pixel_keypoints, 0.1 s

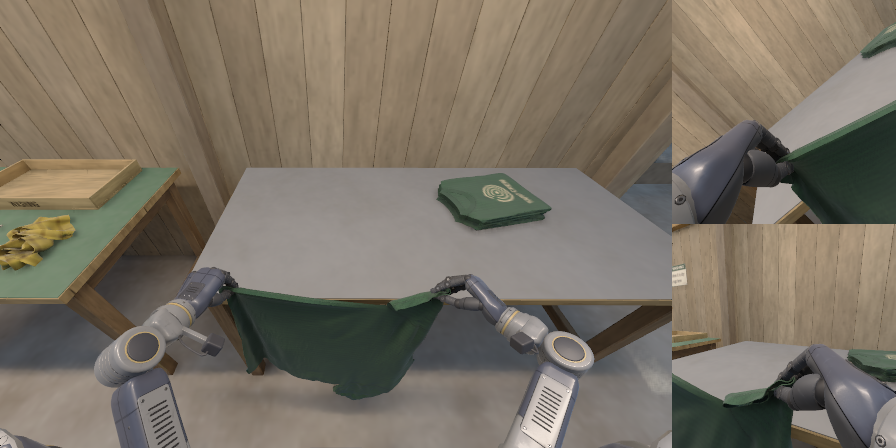R 247 168 611, -71 21 68, 0 -95 30, 0, tips 15 42 125, 21 52 126, 3 50 127, -12 47 122, -28 49 109. L -251 157 600, 9 32 94, -16 94 -30, 0, tips 16 -43 124, 22 -53 126, 6 -49 127, -12 -47 122, -28 -48 109. Base. Head 0 42. Camera 655, 0 -74 -67

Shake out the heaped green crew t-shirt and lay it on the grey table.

R646589555596598549595586548t505539478i497479489m502486492r500501500l500501500 L372582562398595551400583551t504463479i497524489m499514493 B500500500
